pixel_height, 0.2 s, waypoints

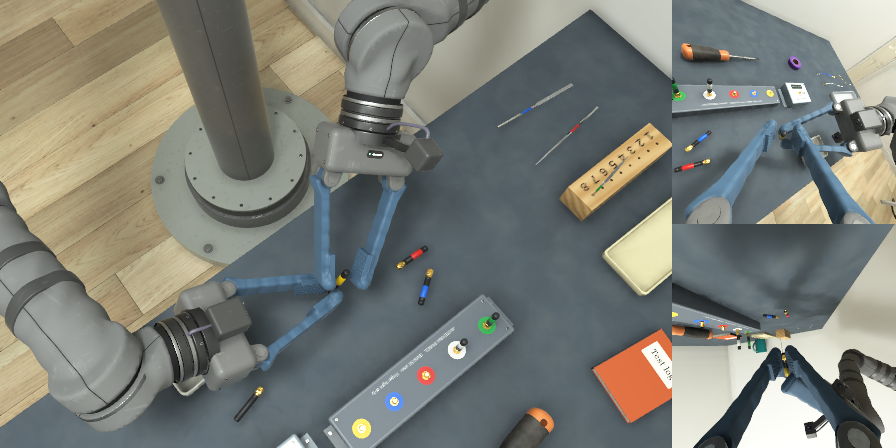R -15 708 197, 80 42 43, -48 0 88, 5. L 6 678 211, -16 61 -78, -90 -41 -13, 24. Camera 821, 0 93 37, 100 0 0

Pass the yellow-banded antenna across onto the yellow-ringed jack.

R324292113499500500501 L342273143500500499476
